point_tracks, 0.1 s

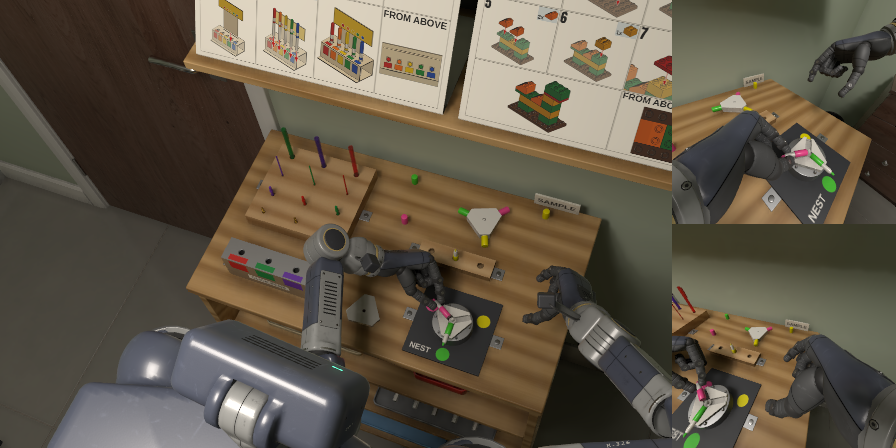R 351 129 1419, -41 25 88, 39 -83 41, 45, tips 15 6 125, 15 88 126, 6 44 74, -10 41 66, -22 39 60. L 187 142 1508, 53 80 28, -79 59 -20, 0, tips 15 -36 124, 16 -54 126, 7 -45 64, -10 -43 57, -21 -42 51. Base. Camera 1445, -14 -49 -86
0: (581.2, 284.3, 1.313)
1: (529.7, 312.8, 1.406)
2: (540.2, 280.8, 1.432)
3: (0.015, 0.006, 0.125)
4: (0.015, 0.088, 0.126)
5: (0.006, 0.044, 0.074)
6: (-0.010, 0.041, 0.066)
7: (-0.022, 0.039, 0.060)
10: (402.9, 247.9, 1.474)
11: (431.2, 302.2, 1.506)
12: (439.4, 295.7, 1.510)
13: (0.015, -0.036, 0.124)
14: (0.016, -0.054, 0.126)
15: (0.007, -0.045, 0.064)
16: (-0.010, -0.043, 0.057)
17: (-0.021, -0.042, 0.051)
base: (0.000, 0.000, 0.000)

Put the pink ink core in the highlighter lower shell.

0: (581.1, 284.3, 1.314)
1: (529.7, 312.7, 1.406)
2: (540.2, 280.9, 1.432)
5: (0.006, 0.044, 0.073)
7: (-0.022, 0.039, 0.059)
10: (402.7, 247.5, 1.476)
11: (431.4, 301.8, 1.507)
12: (439.5, 295.3, 1.511)
13: (0.016, -0.044, 0.122)
14: (0.017, -0.047, 0.123)
